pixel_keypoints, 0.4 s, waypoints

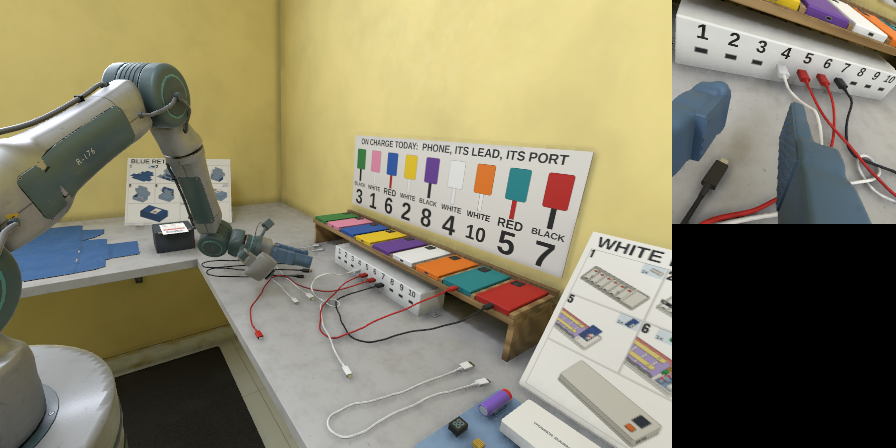R -81 103 915, 92 27 27, 22 19 -96, 40. Base. Camera 426, 4 -96 -28

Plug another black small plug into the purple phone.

R412538540454554513452562521 B500500500
